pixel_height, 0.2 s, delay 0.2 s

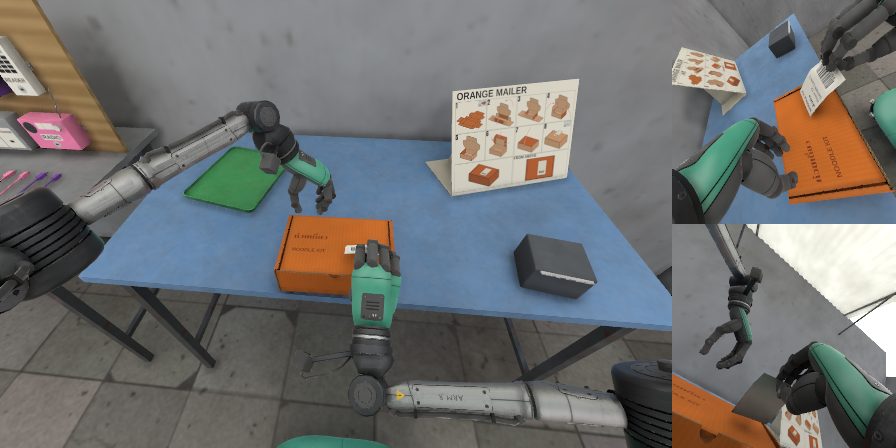R 50 420 321, 8 32 95, 4 -95 32, 0, tips 16 44 120, 21 55 123, 4 58 124, -12 57 122, -27 59 109. L -61 429 458, -16 99 -3, -97 -16 -18, 31, tips 15 -24 124, 21 -70 125, 4 -70 125, -13 -71 121, -27 -72 109. Base. Head 5 44. Camera 585, 0 72 69, 100 0 0

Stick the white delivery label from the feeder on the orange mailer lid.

R349243153525500498501t500506499i500495499m500497500r500498500l500497500 L308207155500500500499t500500501i500500500r500500500l500499500
